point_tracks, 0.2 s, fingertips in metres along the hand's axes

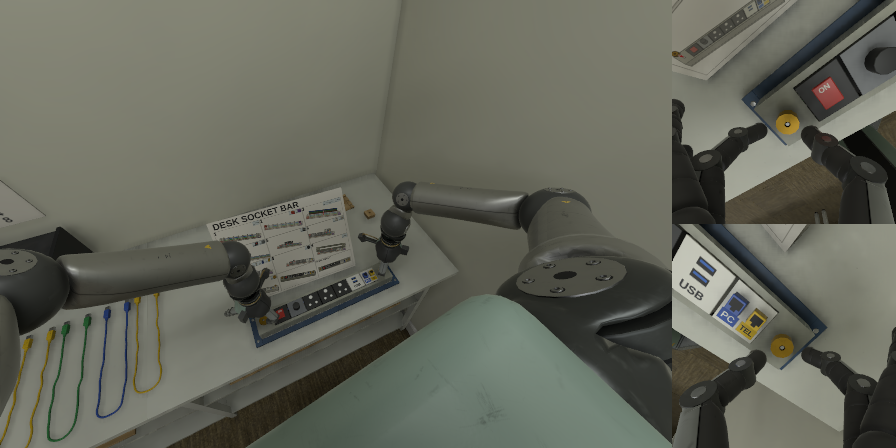R 160 136 872, 1 60 80, 31 -76 57, 33, tips 0 -26 144, 23 98 133, 0 25 146, -23 99 132. L -221 273 761, -4 63 77, 95 26 -16, 32, tips 0 26 145, 23 -93 136, 0 -24 147, -23 -95 136. Base. Head -30 50. Camera 839, 0 -64 -77
0: (388.0, 244.4, 0.776)
1: (380.9, 270.5, 0.857)
2: (384.3, 256.9, 0.887)
3 thumb: (0.000, -0.026, 0.144)
4 index: (0.023, 0.098, 0.133)
5 middle: (0.000, 0.025, 0.146)
6 ring: (-0.023, 0.099, 0.132)
10: (251.2, 299.4, 0.669)
11: (267.7, 319.0, 0.757)
12: (251.6, 313.3, 0.766)
13 thumb: (0.000, 0.026, 0.145)
14 index: (0.023, -0.093, 0.136)
15 middle: (0.000, -0.024, 0.147)
16 ring: (-0.023, -0.095, 0.136)
base: (0.000, 0.000, 0.000)
head: (-0.524, 0.871)

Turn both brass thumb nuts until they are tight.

0: (388.8, 241.9, 0.765)
1: (381.6, 268.5, 0.846)
2: (385.0, 254.9, 0.876)
3 thumb: (0.000, -0.027, 0.144)
4 index: (0.023, 0.102, 0.129)
5 middle: (0.000, 0.024, 0.146)
6 ring: (-0.023, 0.102, 0.130)
10: (249.9, 297.1, 0.658)
11: (267.0, 317.3, 0.746)
12: (250.5, 311.4, 0.755)
13 thumb: (0.000, 0.026, 0.144)
14 index: (0.023, -0.100, 0.131)
15 middle: (0.000, -0.025, 0.147)
16 ring: (-0.023, -0.102, 0.130)
